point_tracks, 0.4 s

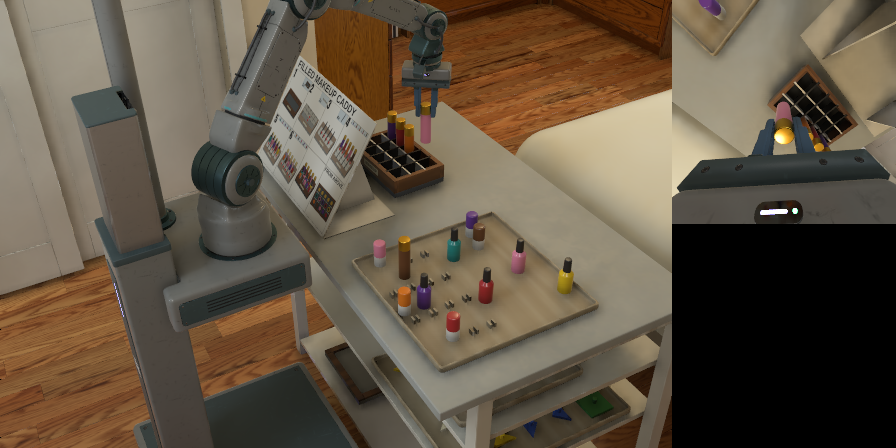R 215 -270 1973, 5 81 59, -98 -8 19, 25. Camera 1161, -5 -81 -59
0: (425.8, 63.9, 1.902)
1: (434.2, 110.6, 1.968)
2: (415.5, 109.5, 1.977)

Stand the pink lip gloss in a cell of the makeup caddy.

0: (418.0, 53.8, 1.947)
1: (421.5, 99.5, 2.015)
2: (413.3, 99.1, 2.019)
